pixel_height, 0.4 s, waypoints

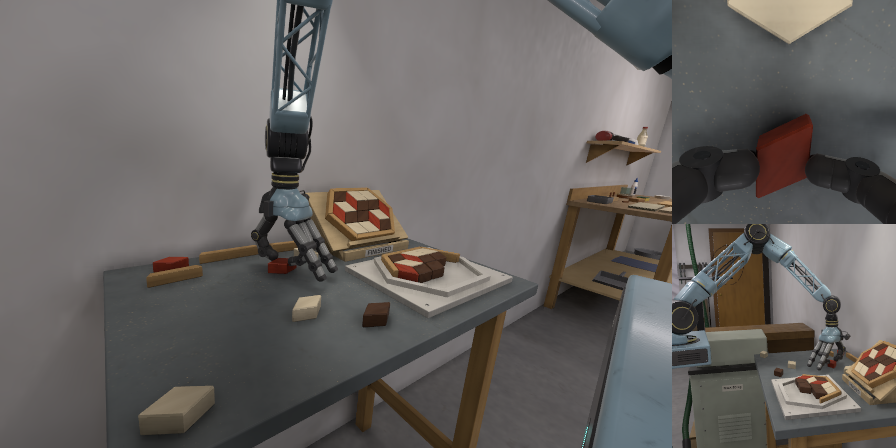R -106 268 677, 0 100 0, 90 0 -44, 31, tips 0 -29 157, 30 114 166, 0 25 159, -30 117 163. Base. Camera 295, 2 24 97, 100 -7 0

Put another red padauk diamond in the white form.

R293243071500488500485t500504498i500494504m500494498r500487509
